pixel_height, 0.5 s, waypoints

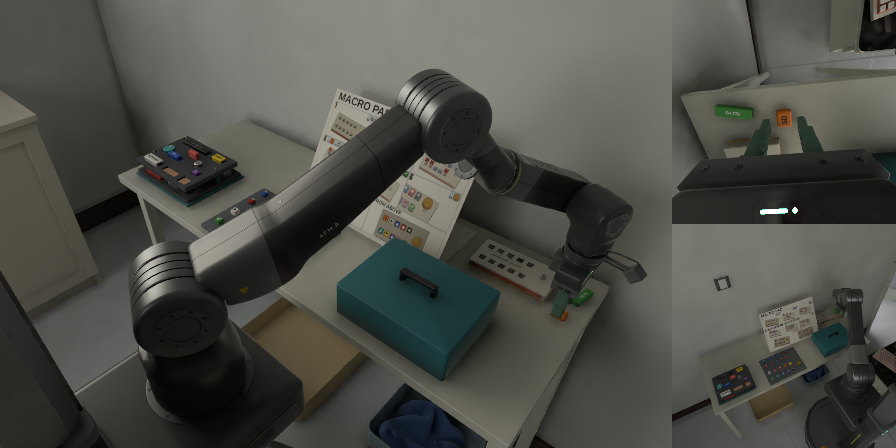R 439 725 656, -1 100 0, -67 0 -74, 38. Base. Camera 759, -1 62 78, 100 1 0

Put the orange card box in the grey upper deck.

R560308019500500500500 B500500500
